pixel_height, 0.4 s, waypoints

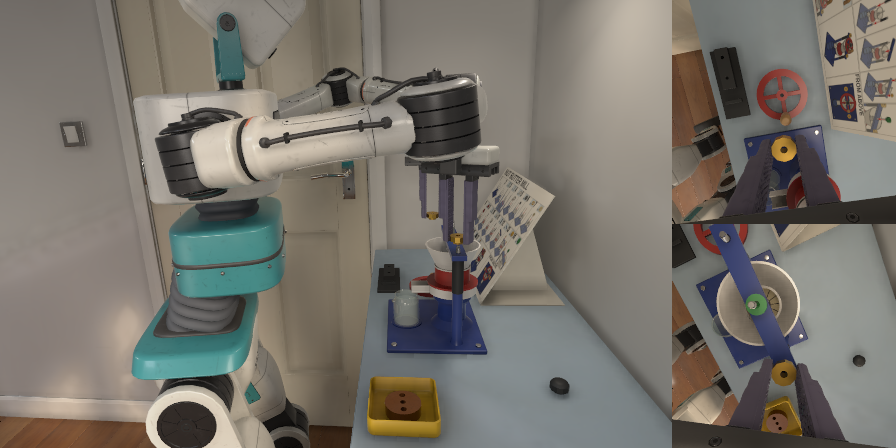R 215 259 795, 0 100 -1, 77 0 -64, 29. L 217 275 1036, 0 100 1, 99 1 -17, 29. Base. Camera 495, -2 27 96, 100 6 0

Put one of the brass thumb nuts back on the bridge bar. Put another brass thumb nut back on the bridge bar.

R457234237500500500490 L445208243500463499472
